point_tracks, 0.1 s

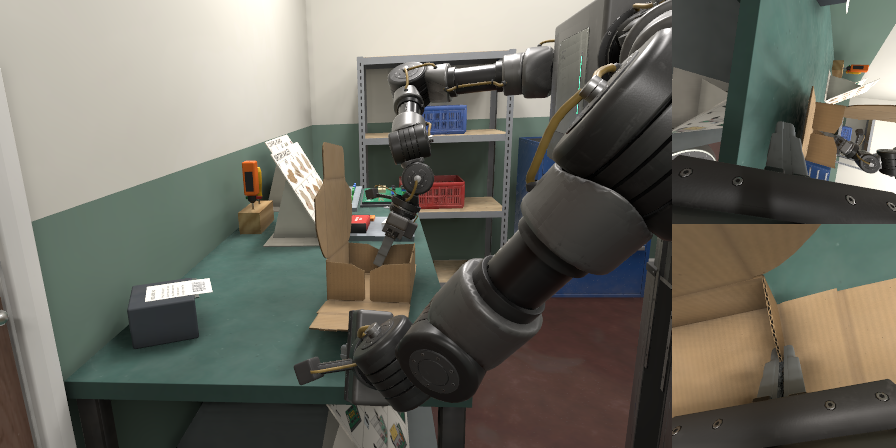R 101 84 1118, -40 90 18, 17 -12 98, 3. L 19 185 692, -22 21 95, 7 -97 23, 0. Base. Camera 396, -4 -97 -24
0: (400.3, 212.7, 1.096)
1: (377.9, 260.2, 1.106)
2: (378.8, 258.3, 1.129)
10: (373.4, 356.4, 0.578)
11: (348.9, 344.5, 0.694)
12: (348.1, 358.8, 0.690)
base: (0.000, 0.000, 0.000)

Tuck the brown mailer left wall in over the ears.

0: (400.9, 212.4, 1.110)
1: (378.2, 259.2, 1.112)
2: (378.8, 258.3, 1.132)
10: (372.1, 345.2, 0.604)
11: (349.5, 335.6, 0.721)
12: (348.6, 349.4, 0.716)
